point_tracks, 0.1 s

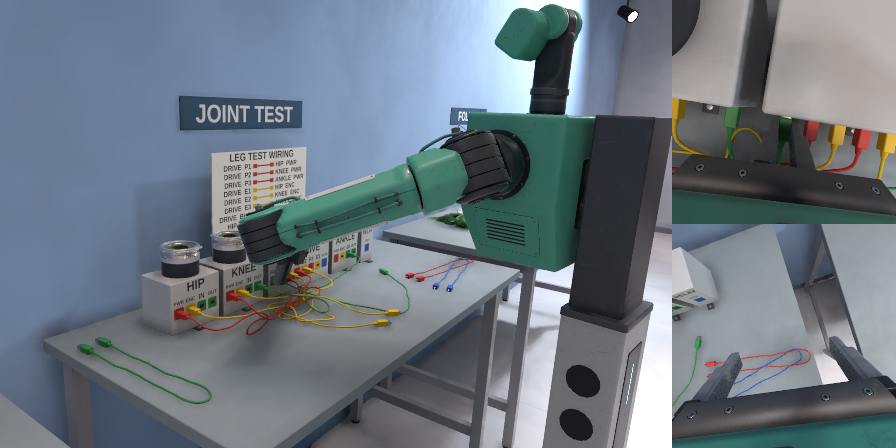R 421 -156 1851, -31 83 46, 70 -14 71, 110. L -154 152 1456, -32 86 40, 59 -15 79, 14. Camera 537, 4 -97 -22
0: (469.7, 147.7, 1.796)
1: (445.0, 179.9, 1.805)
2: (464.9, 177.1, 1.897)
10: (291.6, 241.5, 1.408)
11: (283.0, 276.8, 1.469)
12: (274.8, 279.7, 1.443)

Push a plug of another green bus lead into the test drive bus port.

0: (469.6, 147.7, 1.796)
1: (444.9, 179.9, 1.806)
2: (464.8, 177.1, 1.897)
10: (289.3, 241.2, 1.413)
11: (279.1, 276.9, 1.469)
12: (274.2, 278.6, 1.453)
